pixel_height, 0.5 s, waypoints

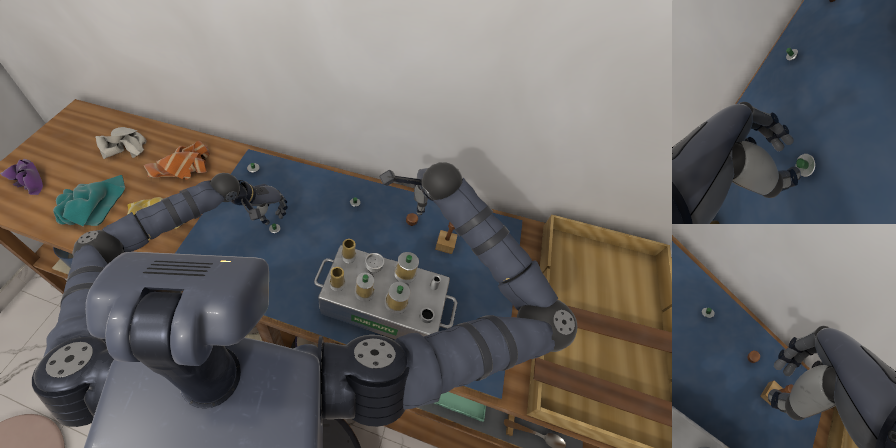R 196 760 616, 0 100 0, 17 0 99, 25, tips 14 27 124, 24 67 125, 7 66 125, -10 41 66, -22 39 59. L -195 952 723, 0 100 0, -77 0 -64, 28, tips 15 -25 124, 23 -68 125, 6 -68 125, -10 -40 66, -22 -39 60. Base. Camera 1029, -1 81 59, 100 1 0

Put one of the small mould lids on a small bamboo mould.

R420203269500500500501t500500500i500500500r500500500l500500499 L272218067500500500499t500501500i500500500m499500500r500500500l500500500 B500500500
